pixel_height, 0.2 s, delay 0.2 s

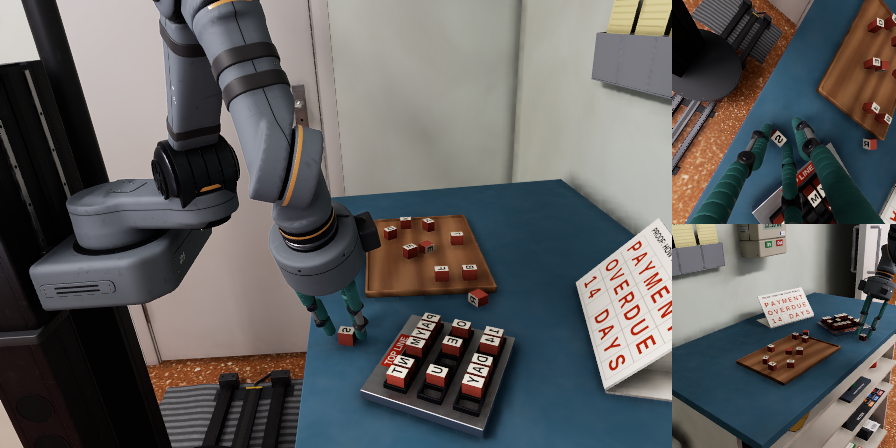R -22 391 563, 13 90 41, 27 -43 86, 38. Base. Camera 424, -4 39 92, 100 9 0

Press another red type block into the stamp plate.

R345320031500500500462 B500500500
